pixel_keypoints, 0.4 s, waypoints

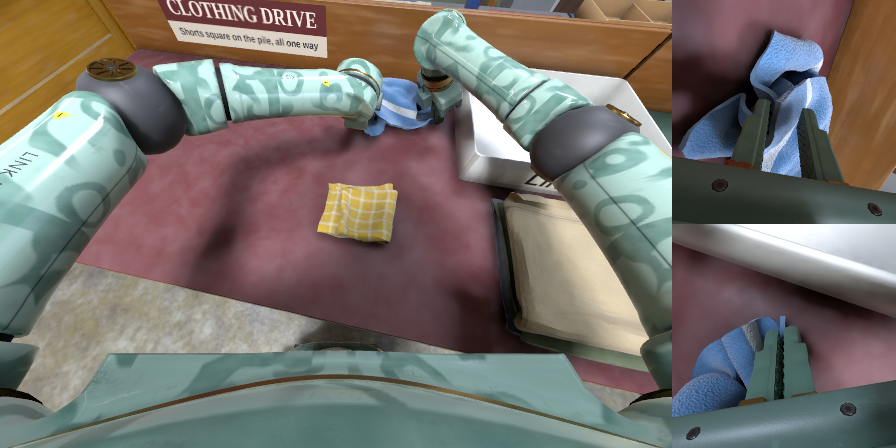R 268 -279 588, 39 25 89, 34 86 -39, 3. L 67 -297 548, 17 -41 90, 14 -89 -43, 25. Base. Head 0 62. Camera 406, 0 -47 -88

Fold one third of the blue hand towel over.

R600288509598340505601346510 L520338549528305502525334519 B500500500
